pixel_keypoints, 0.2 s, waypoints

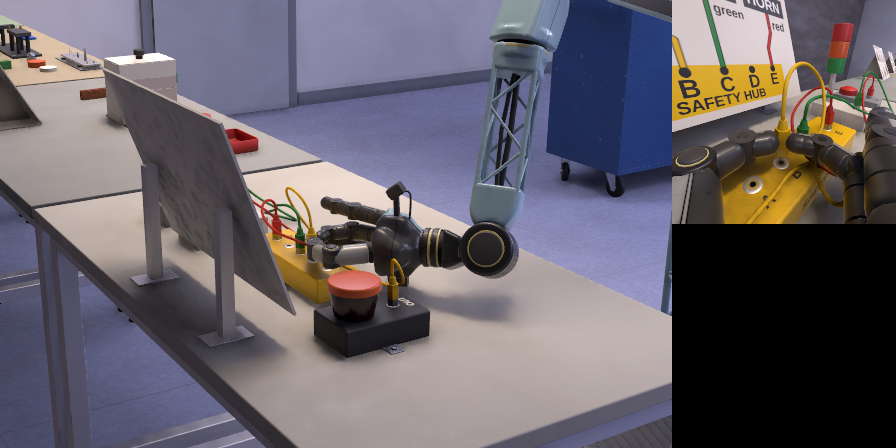R -36 27 1690, -96 -5 28, 28 -31 91, 6, tips 0 -17 159, 30 102 174, 0 12 161, -30 99 175. Camera 647, 0 -95 -33

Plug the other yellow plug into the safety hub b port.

R550535502475533503479526500t500519487i500506496m500470478r500500500
